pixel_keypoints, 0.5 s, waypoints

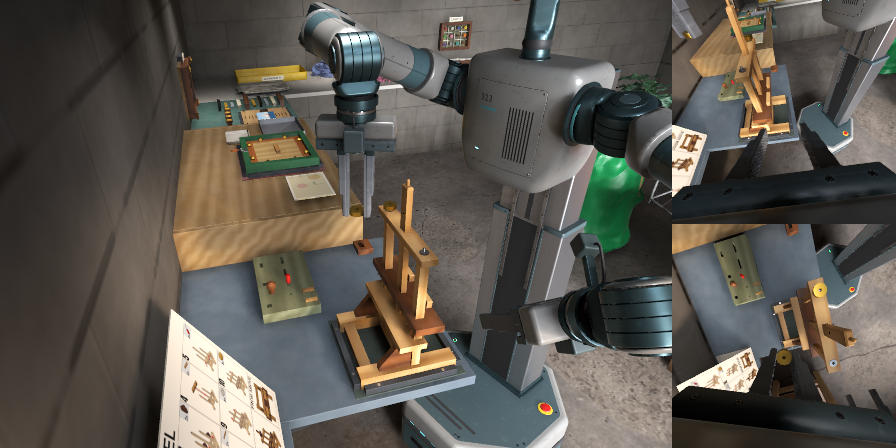R 38 -28 802, 3 86 51, 99 5 -15, 26. L 272 148 708, -17 21 96, 97 -16 21, 60. Base. Camera 759, -3 -86 -50

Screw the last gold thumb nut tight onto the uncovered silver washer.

R583413448573510445584508458 L718637500691629500647644500 B500500500
